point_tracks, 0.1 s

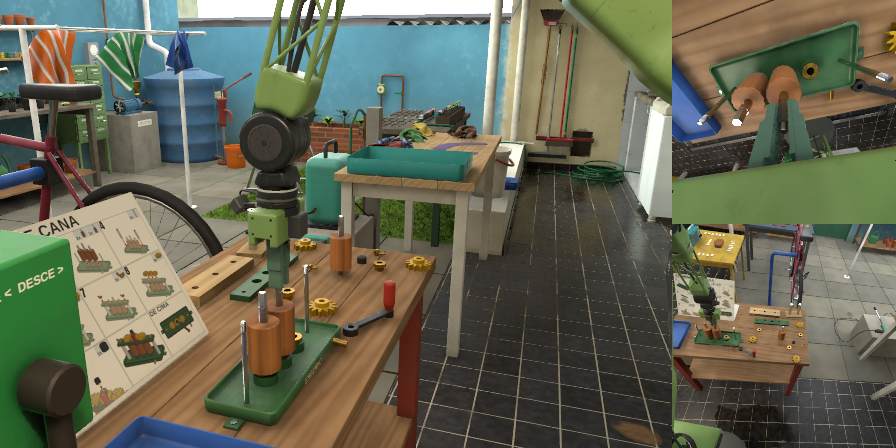R -92 103 949, -1 96 29, 33 -27 90, 11. Base. Camera 524, 0 -96 -29
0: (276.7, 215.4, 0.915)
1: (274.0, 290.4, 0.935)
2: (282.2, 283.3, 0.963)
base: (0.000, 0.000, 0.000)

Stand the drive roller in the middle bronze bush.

0: (276.9, 216.9, 0.915)
1: (275.7, 290.4, 0.941)
2: (280.9, 285.9, 0.959)
